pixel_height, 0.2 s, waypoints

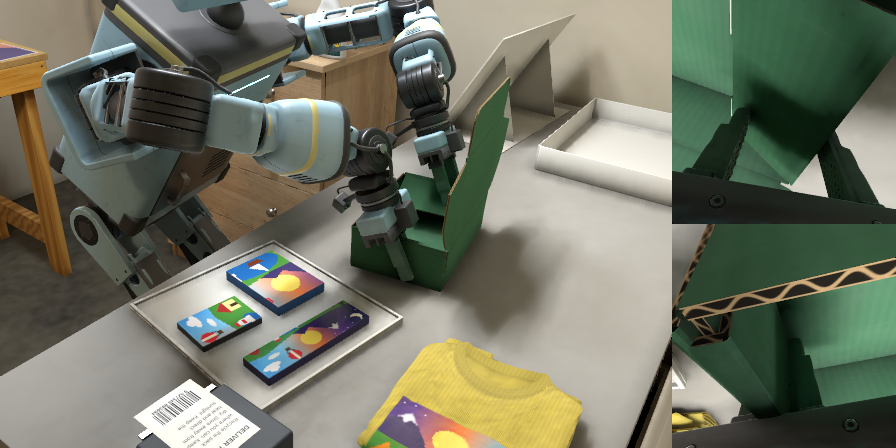R 133 570 858, 39 90 -20, 44 1 90, 9. L 232 526 1048, 33 88 -33, 44 17 88, 56. Base. Camera 591, 1 49 87, 100 -3 0

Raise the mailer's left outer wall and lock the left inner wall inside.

R407271018499499498491 L452203045518499487497 B500500500
